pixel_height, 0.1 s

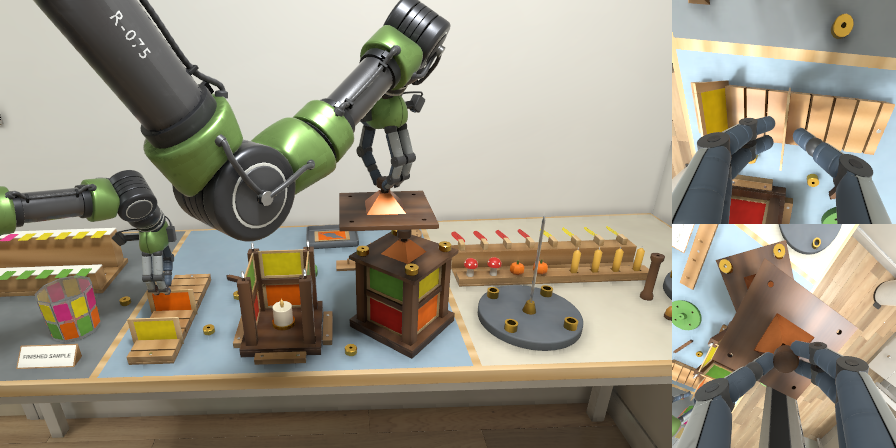R 71 264 748, 3 100 -5, 62 -6 -78, 16, tips 0 -17 145, 12 16 146, -12 17 145. L -396 536 878, 0 100 -7, -1 7 100, 20, tips 0 19 146, 12 -18 147, -12 -18 146. Base. Camera 624, -2 42 91, 100 4 0

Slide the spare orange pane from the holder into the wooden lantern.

R383177360500500500485t500523489i500480491m500480491 L165288075500500500491t500495500i500505500m500504500 B500500500
